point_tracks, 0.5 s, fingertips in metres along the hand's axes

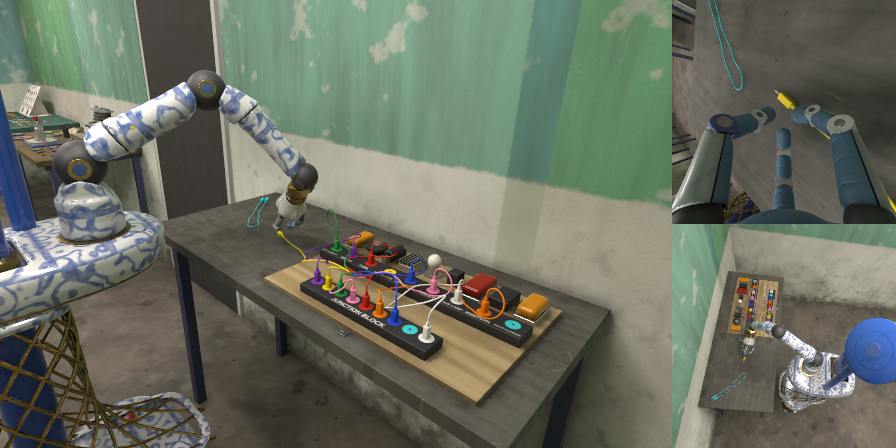R -168 -2 1365, -33 51 80, 39 84 -37, 22, tips 0 -20 146, 17 9 146, -17 9 146. Base. Camera 558, 1 -93 -37
0: (291.7, 201.9, 1.269)
1: (280.2, 216.9, 1.373)
2: (284.8, 228.1, 1.357)
3 thumb: (0.000, -0.020, 0.146)
4 index: (0.017, 0.009, 0.146)
5 middle: (-0.017, 0.009, 0.146)
base: (0.000, 0.000, 0.000)

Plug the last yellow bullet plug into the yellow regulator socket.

0: (288.1, 206.6, 1.305)
1: (277.1, 220.8, 1.408)
2: (281.6, 231.9, 1.392)
4 index: (0.017, 0.009, 0.147)
5 middle: (-0.016, 0.009, 0.146)
